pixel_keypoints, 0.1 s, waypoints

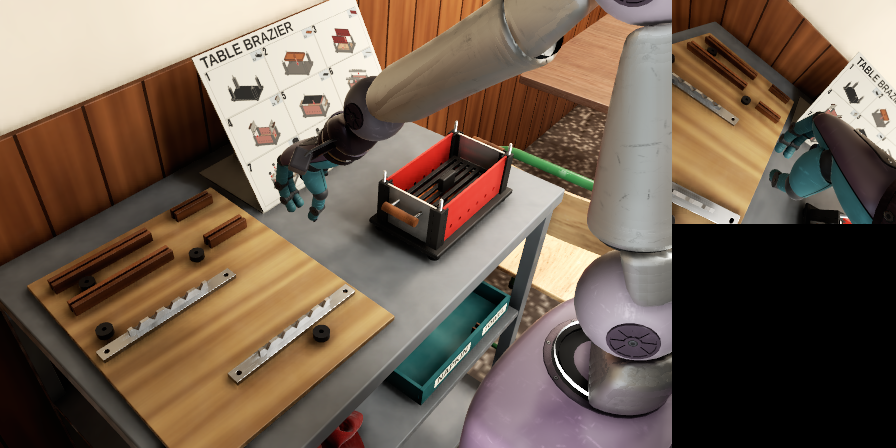R -48 -25 920, -1 75 66, -73 -45 51, 23, tips 15 28 124, 23 65 125, 6 66 126, -10 40 66, -22 39 59. Base. Camera 738, 0 -76 -65

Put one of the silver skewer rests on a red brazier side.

R454425446468536452449517451t500499500i500501500m500500500r500500500l500500500 B499500500
